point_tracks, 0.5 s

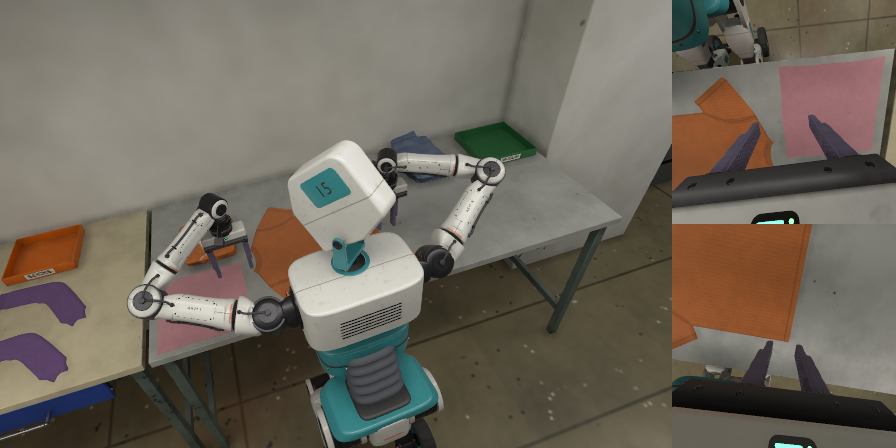R 172 -2 1448, 7 74 67, 94 -27 20, 41. L -322 141 1333, 7 74 67, -93 28 -22, 90. Base. Camera 1936, -8 -74 -67
0: (385.2, 195.4, 1.368)
1: (376.7, 224.9, 1.442)
2: (392.9, 220.1, 1.454)
10: (224.7, 240.5, 1.253)
11: (216.7, 272.6, 1.321)
12: (250.9, 262.1, 1.345)
base: (0.000, 0.000, 0.000)

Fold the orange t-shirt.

0: (384.9, 195.3, 1.368)
1: (376.4, 224.8, 1.443)
2: (392.6, 220.0, 1.455)
10: (224.6, 240.7, 1.252)
11: (216.6, 272.8, 1.321)
12: (250.8, 262.2, 1.345)
base: (0.004, 0.000, -0.053)
